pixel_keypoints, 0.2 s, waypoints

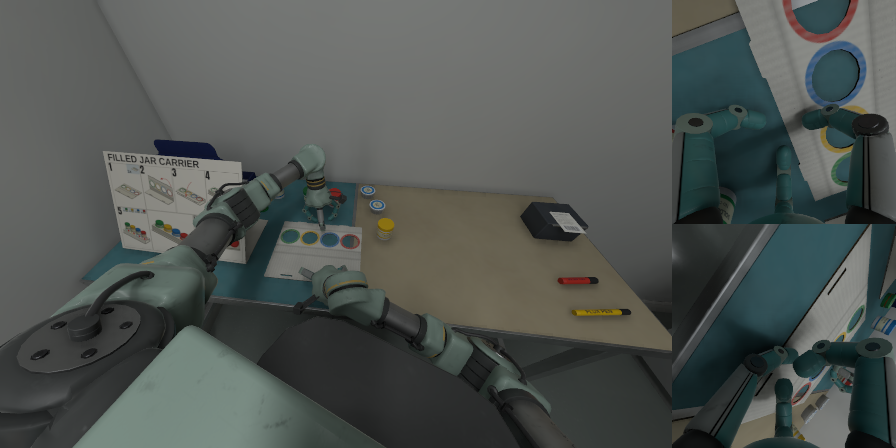R -46 163 644, -29 14 95, -4 -99 13, 16, tips 0 10 140, 16 10 108, -16 9 109. L -46 -2 804, 11 80 59, 6 58 -81, 44, tips 0 30 133, 26 -15 133, -26 -15 133. Base. Head 26 46. Camera 582, 0 -69 -72

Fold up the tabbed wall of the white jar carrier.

R496592515484592513484578512t500481511i500500500m500500500 L481455500486508495486490505t500500500i500500500m498497502 B500500500
